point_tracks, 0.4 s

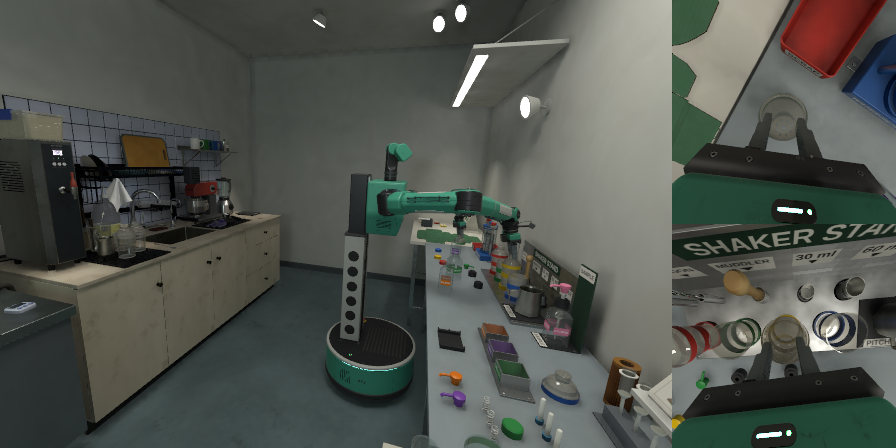R 876 156 1476, 18 97 16, -19 19 -96, 35. L 943 92 2259, 17 96 22, 10 21 -97, 36. Base. Camera 605, 4 -98 -20
0: (509.8, 231.1, 1.458)
1: (509.7, 252.9, 1.503)
2: (514.0, 256.2, 1.450)
10: (458.2, 219.9, 2.232)
11: (461.3, 236.0, 2.232)
12: (457.6, 234.2, 2.286)
base: (0.000, 0.000, 0.000)

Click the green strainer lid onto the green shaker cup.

0: (509.3, 234.1, 1.461)
1: (509.8, 256.2, 1.500)
2: (513.0, 258.7, 1.459)
10: (459.7, 209.1, 2.216)
11: (462.3, 225.2, 2.222)
12: (459.5, 224.0, 2.263)
